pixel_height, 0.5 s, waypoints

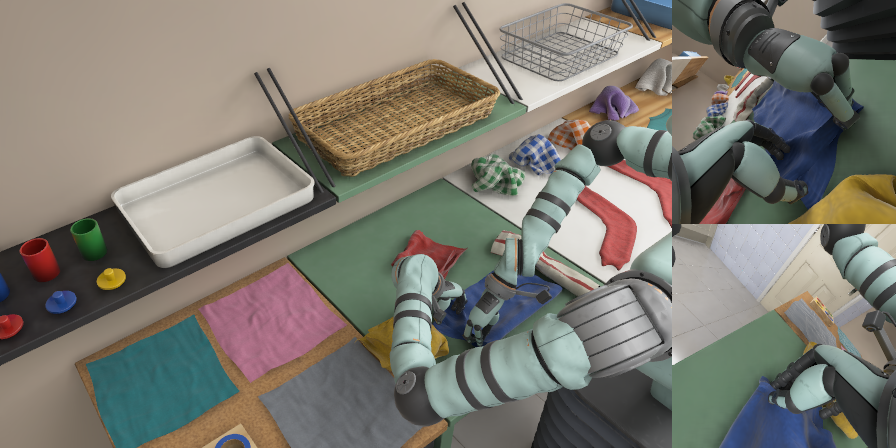R 264 1008 797, -1 100 -1, -82 -1 -58, 0, tips 12 31 105, 19 42 105, 4 44 105. L 209 1009 869, 0 100 0, -81 0 -58, 40, tips 13 -13 104, 18 -66 105, 4 -66 105. Base. Camera 1028, -3 65 76, 100 4 0

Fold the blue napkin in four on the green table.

R478338019500500501500t502520491i498487494m500494497 L448310031502501497501t500501500i500499500m500500499 B500500500
